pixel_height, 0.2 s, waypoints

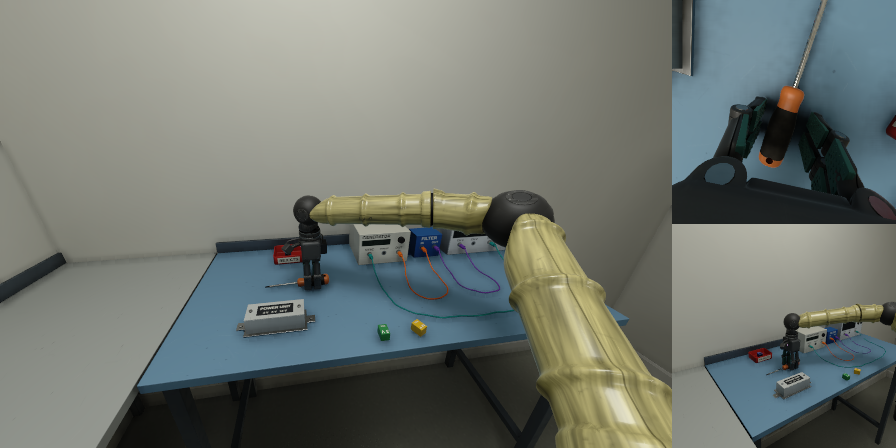R -77 460 642, 0 100 0, -16 0 99, 55. Base. Camera 483, 0 39 92, 100 0 0

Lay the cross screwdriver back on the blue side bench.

R311277023500500500501 B500500500
